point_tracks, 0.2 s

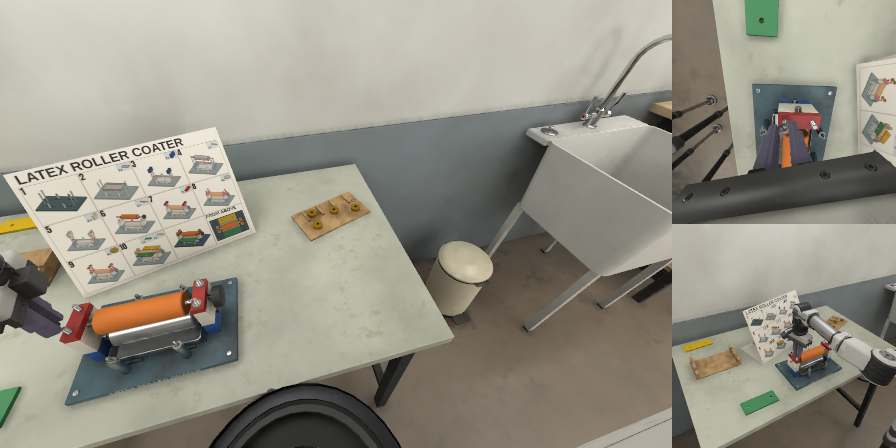R -465 162 435, -1 71 71, -50 -61 61, 14. Base. Head -15 45. Camera 579, 0 -71 -71
0: (-19.7, 282.0, 0.351)
1: (47.4, 331.6, 0.425)
2: (50.6, 314.0, 0.446)
base: (0.000, 0.000, 0.000)
head: (-0.268, 0.788)

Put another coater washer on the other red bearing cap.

0: (-18.2, 282.2, 0.352)
1: (48.9, 330.3, 0.428)
2: (51.6, 315.3, 0.446)
